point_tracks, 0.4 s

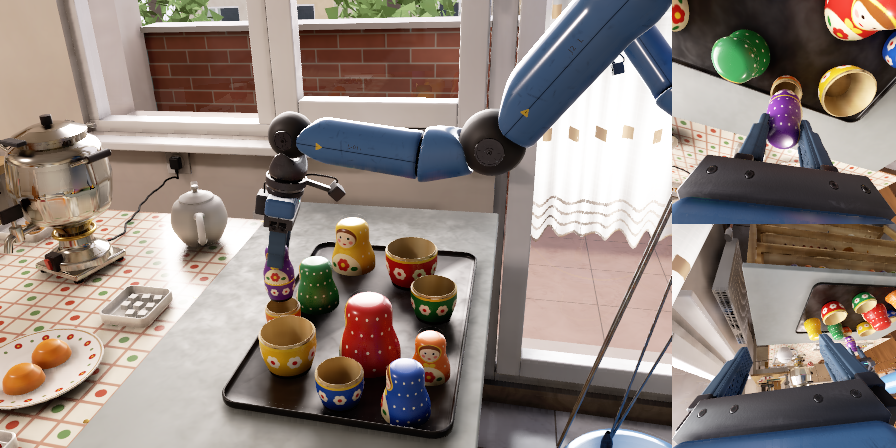R 456 -284 1377, -57 75 34, 1 42 -91, 94. L -103 54 1118, -13 89 44, -10 43 -90, 41. Base. Camera 676, -5 -91 -42
0: (581.3, 47.7, 1.336)
1: (535.1, 87.8, 1.429)
2: (551.1, 100.0, 1.326)
10: (283.9, 191.7, 1.065)
11: (274.1, 261.2, 1.091)
12: (280.2, 245.2, 1.145)
base: (0.000, 0.000, 0.000)

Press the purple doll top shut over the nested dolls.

0: (581.7, 47.7, 1.336)
1: (535.4, 87.8, 1.429)
2: (551.4, 100.0, 1.326)
10: (284.1, 194.9, 1.068)
11: (276.2, 258.8, 1.110)
12: (278.3, 253.2, 1.130)
